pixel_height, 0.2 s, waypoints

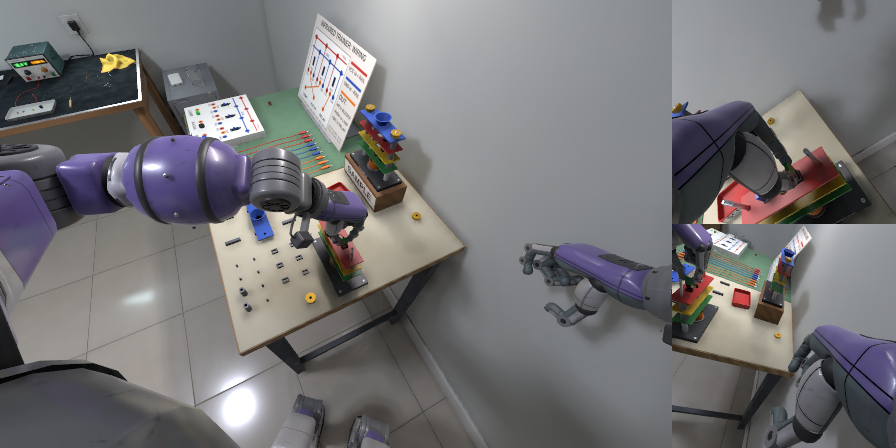R 320 403 153, -17 98 -2, -16 0 99, 30, tips 16 16 107, 16 78 108, 6 44 74, -10 40 66. L 19 449 283, 0 100 0, -90 0 -43, 2, tips 15 -34 124, 17 -57 125, 6 -45 62, -11 -43 56. Base. Camera 605, 0 82 58, 100 0 0

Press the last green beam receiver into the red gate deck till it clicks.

R533290202500500500501t499500500i500500500m500500500r500500500 L344237156500499500498t502484495i502515493m500500500r500500500
